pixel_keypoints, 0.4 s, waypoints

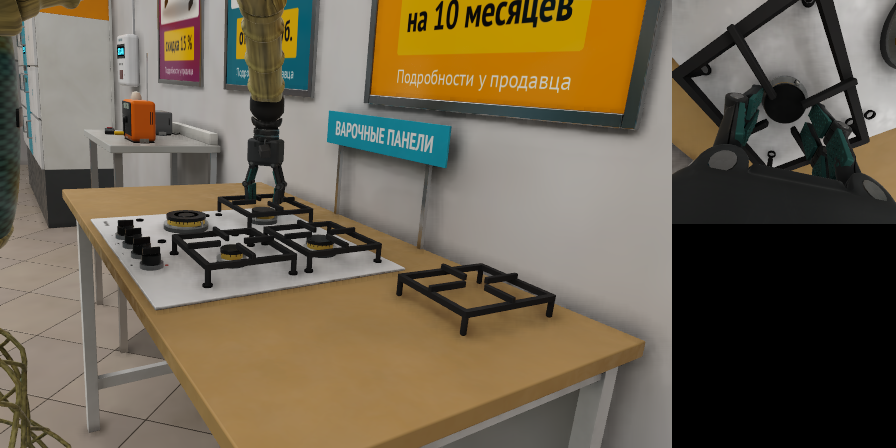R -182 -69 1345, -6 97 24, -98 -11 19, 61. Base. Camera 344, 7 -97 -24

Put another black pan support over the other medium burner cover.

R430390498441463498414459497 B500500500
